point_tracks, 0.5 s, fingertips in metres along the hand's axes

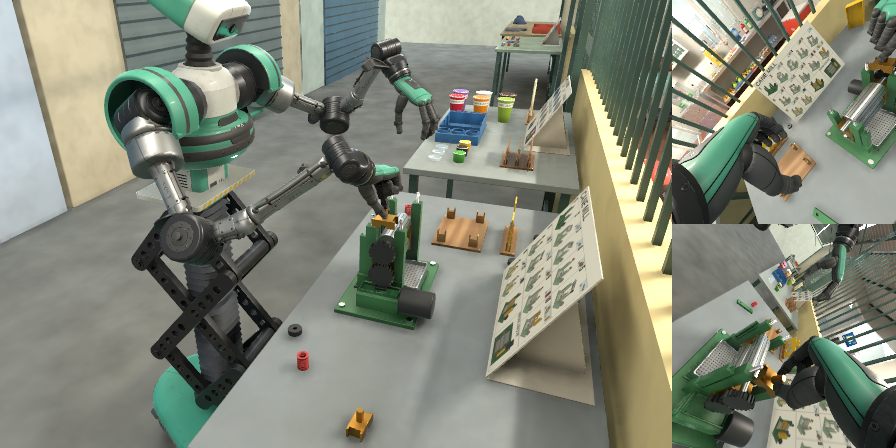R 107 -31 1098, 38 79 49, 36 -61 71, 1, tips 16 35 124, 17 57 126, 6 45 63, -10 43 56, -22 42 51. L 199 -242 1322, 0 90 43, -76 -28 59, 62, tips 15 -8 124, 21 -85 126, 4 -86 125, -13 -86 121, -27 -88 109. Base. Camera 706, -1 -90 -44
0: (364.8, 162.1, 1.040)
1: (382.7, 211.7, 1.091)
2: (385.6, 205.9, 1.106)
3 thumb: (0.016, 0.035, 0.124)
4 index: (0.017, 0.057, 0.126)
5 middle: (0.006, 0.045, 0.063)
6 ring: (-0.010, 0.043, 0.056)
7 little: (-0.022, 0.042, 0.051)
10: (414.2, 83.9, 1.270)
11: (398.1, 128.0, 1.346)
12: (424.7, 133.5, 1.297)
13 thumb: (0.015, -0.008, 0.124)
14 index: (0.021, -0.085, 0.126)
15 middle: (0.004, -0.086, 0.125)
16 ring: (-0.013, -0.086, 0.121)
17 little: (-0.027, -0.088, 0.109)
base: (0.000, 0.000, 0.000)

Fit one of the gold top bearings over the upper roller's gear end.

0: (364.9, 164.6, 1.045)
1: (382.8, 213.7, 1.096)
2: (385.5, 208.3, 1.111)
3 thumb: (0.017, 0.050, 0.118)
4 index: (0.018, 0.042, 0.120)
6 ring: (-0.010, 0.042, 0.056)
7 little: (-0.021, 0.041, 0.051)
10: (414.1, 83.8, 1.270)
11: (398.1, 127.9, 1.346)
12: (424.5, 133.4, 1.297)
16 ring: (-0.013, -0.085, 0.122)
17 little: (-0.028, -0.087, 0.109)
